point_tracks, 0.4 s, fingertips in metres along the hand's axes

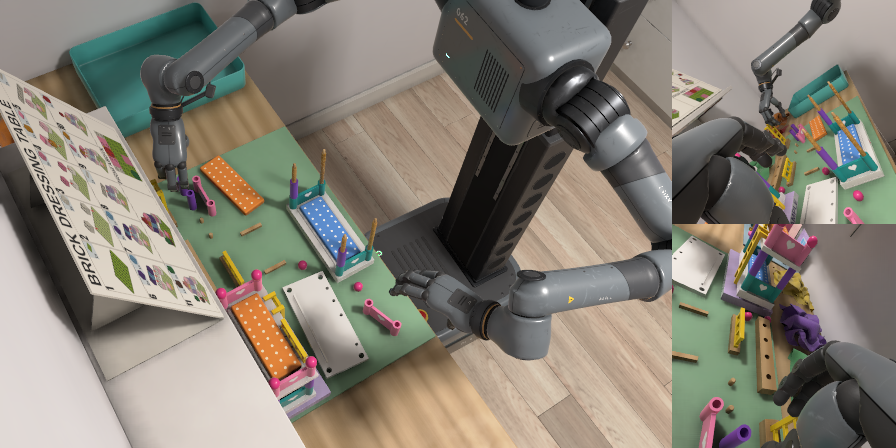R -330 -107 1515, -6 50 87, 4 87 -50, 34, tips 17 22 124, 26 72 124, 6 72 125, -13 40 67. L 168 139 1282, -33 28 90, 71 70 5, 96, tips 17 13 122, 29 -106 123, 6 -107 125, -18 -107 121. Base. Camera 1415, 6 -50 -86
0: (172.6, 139.1, 1.411)
1: (181.2, 162.4, 1.528)
2: (179.5, 183.4, 1.502)
3 thumb: (0.017, 0.022, 0.124)
4 index: (0.026, 0.072, 0.124)
5 middle: (0.006, 0.072, 0.125)
6 ring: (-0.013, 0.040, 0.067)
10: (460.4, 287.3, 1.174)
11: (450.8, 322.4, 1.285)
12: (405.3, 277.9, 1.280)
13 thumb: (0.017, 0.013, 0.122)
14 index: (0.029, -0.106, 0.123)
15 middle: (0.006, -0.107, 0.125)
16 ring: (-0.018, -0.107, 0.121)
base: (0.000, 0.000, 0.000)

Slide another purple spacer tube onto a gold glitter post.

0: (177.0, 147.4, 1.432)
1: (185.0, 169.7, 1.549)
2: (183.4, 190.5, 1.522)
4 index: (0.026, 0.071, 0.124)
10: (460.5, 287.2, 1.174)
11: (450.8, 322.3, 1.285)
12: (405.3, 277.7, 1.280)
